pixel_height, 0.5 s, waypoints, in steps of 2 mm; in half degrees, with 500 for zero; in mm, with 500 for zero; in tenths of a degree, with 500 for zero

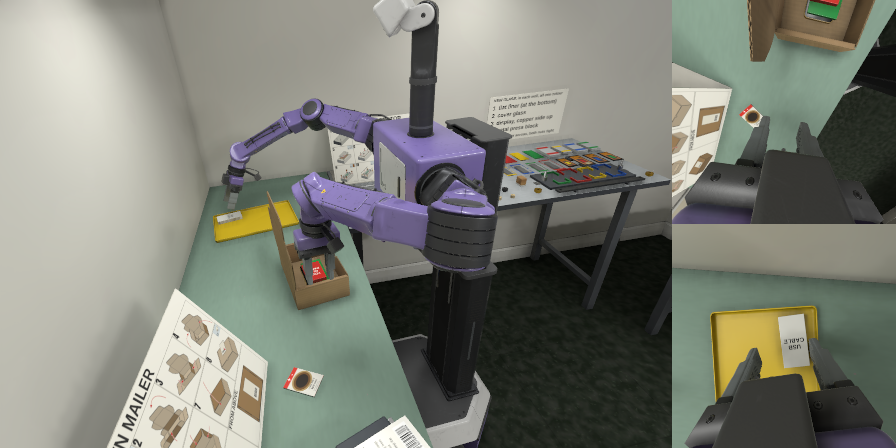R -486 667 1345, -37 91 -17, -43 -1 90, 69. L -78 544 686, -3 100 -1, 94 3 33, 40. Base. Camera 1555, -4 51 86, 100 7 0

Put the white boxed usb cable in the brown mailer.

R225201443499506502500 L319274505
